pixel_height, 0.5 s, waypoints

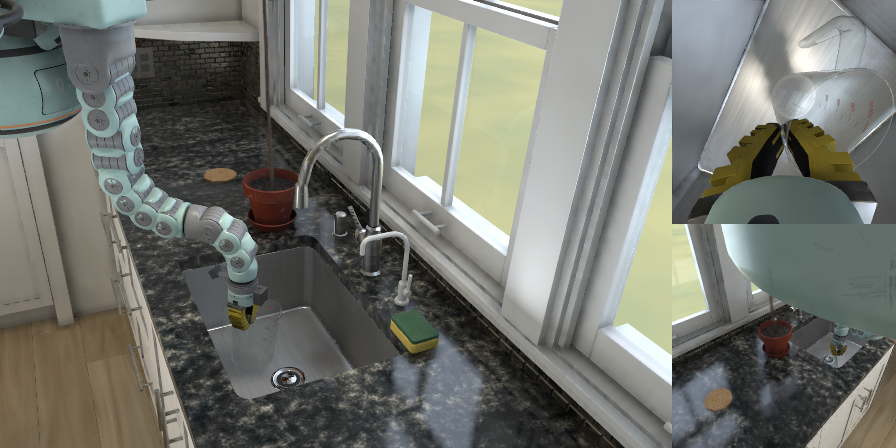R -182 924 1193, -1 100 1, 41 -1 91, 2. Camera 1074, 2 48 88, 100 -4 0

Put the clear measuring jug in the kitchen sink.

R274326138500499500498
